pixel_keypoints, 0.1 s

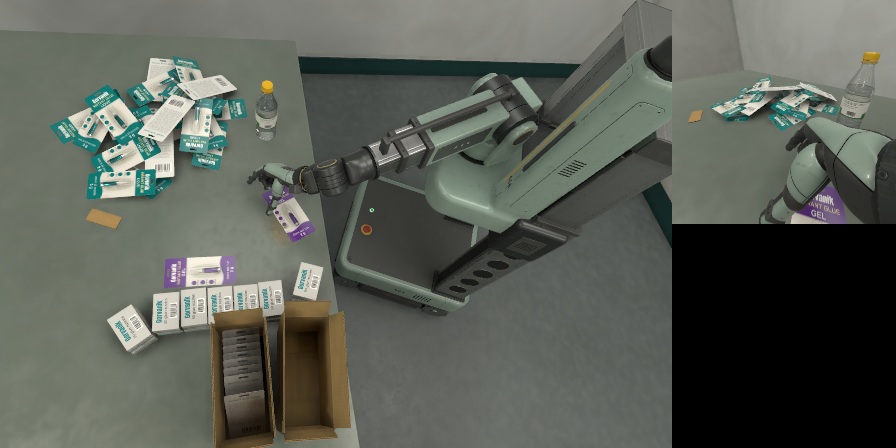R -199 -75 1039, -59 58 56, -53 -80 27, 61, tips 15 -5 125, 15 99 125, 6 44 74, -10 40 66. Camera 1731, 18 -42 -89

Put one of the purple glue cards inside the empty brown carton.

R448411499433476498416437500t500500500i500500500m500500500r500500500
